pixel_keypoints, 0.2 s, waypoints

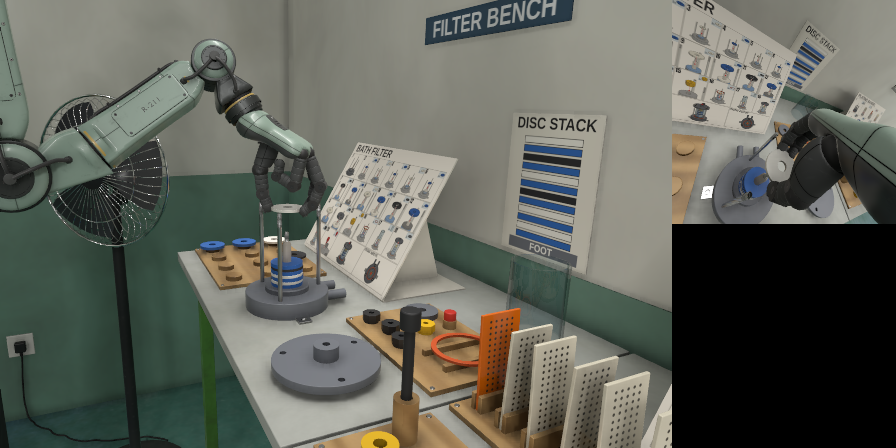R -87 -35 899, -3 97 23, 99 6 -12, 49, tips 20 22 149, 31 90 150, 8 90 150, -14 52 67. Base. Camera 353, 1 -97 -23

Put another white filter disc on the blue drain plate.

R450389508436488506465491508t501513498i499495499m500494498r500500500 B500500500
